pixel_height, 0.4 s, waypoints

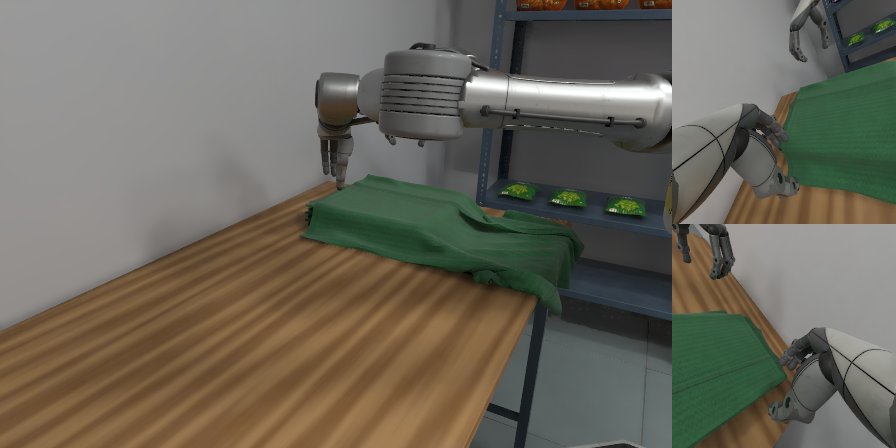R 191 288 1371, -9 100 0, -99 -9 5, 59, tips 13 14 134, 25 88 135, 6 91 135, -11 91 131. L 9 307 1084, 0 99 12, 8 12 -99, 57, tips 13 -15 134, 25 -87 135, 7 -90 135, -11 -90 131. Base. Camera 475, 0 36 93, 100 0 0

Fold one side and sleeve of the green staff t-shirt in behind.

R390149159500520497500t500499500i500500500m501498500r500499500 L323190127498510501501t500500500i500501500m500502500r500502500 B500500500
